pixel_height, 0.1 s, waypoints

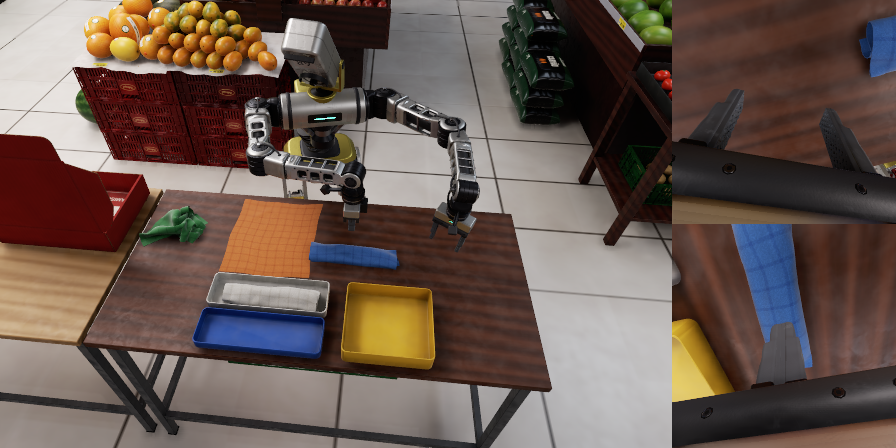R 50 1022 971, 0 100 0, 9 0 100, 0. L 337 1038 925, -9 100 2, -83 -9 55, 75. Base. Camera 1159, 0 72 69, 100 0 0

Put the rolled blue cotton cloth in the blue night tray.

R351226137500500500500 L443241116504483504503 B500500500
